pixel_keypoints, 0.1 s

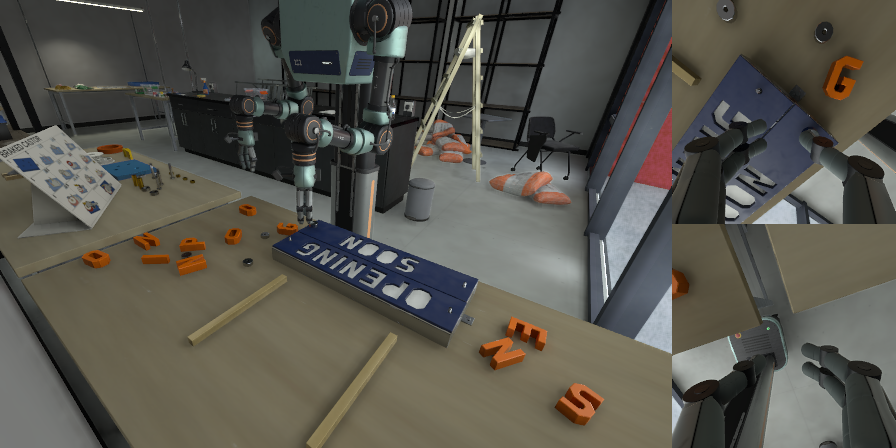R -352 -232 1228, -3 89 46, -61 -38 70, 38, tips 0 -28 145, 12 27 146, -12 27 146. L -85 -25 850, -2 90 44, -4 -44 90, 35, tips 0 25 144, 12 -27 145, -12 -26 146. Base. Camera 479, 3 -89 -46

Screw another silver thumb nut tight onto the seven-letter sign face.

R410368500t500500500i500500500m500500500 L448428461449486466452500457t500505501i500498501m500497501 B500500500
